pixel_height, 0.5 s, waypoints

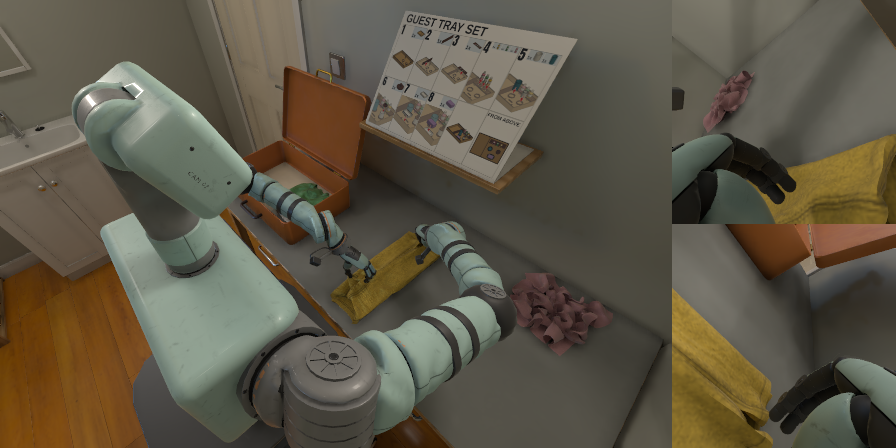R 227 760 626, 21 96 17, -32 -9 94, 23, tips 13 21 104, 18 57 105, 4 57 105. L 13 758 513, 0 100 0, -95 0 30, 34, tips 13 -16 104, 18 -63 105, 4 -63 105. Base. Camera 836, -5 72 69, 100 7 0

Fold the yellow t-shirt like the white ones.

R422245033501483492498t500501501i500499500m500500501 L359283043500515500501t500500500i500501500m500501500 B500500500
